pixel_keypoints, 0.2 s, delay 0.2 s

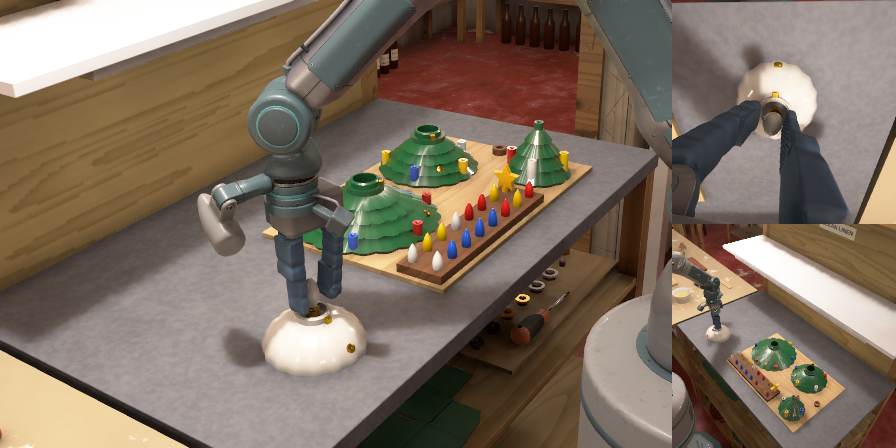R -42 96 1191, 6 89 46, -81 31 -49, 30. Camera 690, -6 -89 -45

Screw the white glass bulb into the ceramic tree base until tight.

R467486496475598504473629488
